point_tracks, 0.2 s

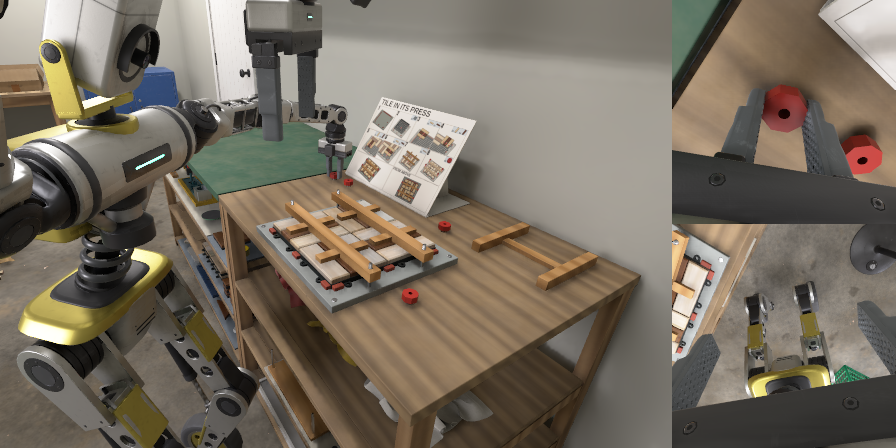R -53 -128 472, -2 89 46, -24 45 -86, 110. L -5 -178 1404, -2 89 46, 86 26 -45, 31. Base. Camera 1364, 2 -89 -46
0: (286.5, 1.2, 0.416)
1: (306.8, 105.8, 0.528)
2: (270.1, 129.4, 0.416)
10: (334.3, 139.8, 1.348)
11: (339.7, 174.4, 1.393)
12: (327.5, 171.6, 1.415)
base: (0.000, 0.000, 0.000)

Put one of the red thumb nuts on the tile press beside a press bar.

10: (334.3, 131.8, 1.335)
11: (338.8, 166.7, 1.381)
12: (328.5, 164.4, 1.400)
